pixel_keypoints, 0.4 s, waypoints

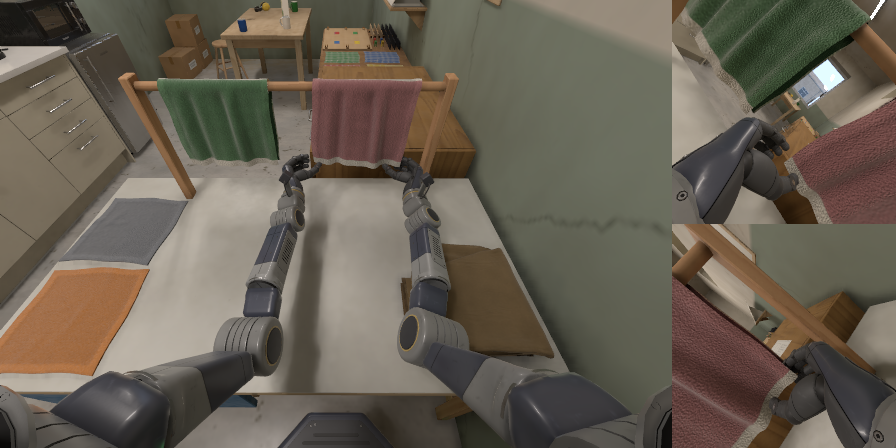R 173 -185 813, -64 -57 51, 77 -48 43, 36, tips 15 21 124, 21 72 125, 4 73 125, -12 73 122, -28 75 110. L -74 -189 806, 64 -57 51, 77 47 -43, 36, tips 15 -21 124, 21 -73 125, 4 -72 125, -13 -73 122, -27 -75 109. Base. Head 0 48. Camera 1436, 0 -67 -75

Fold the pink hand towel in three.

R586437502550413504560405499t500500500i500500500m500500500r500500500l500500500 L446430513482408509467396514t500500500i500500499m501498500r500500500l500500500 E504502
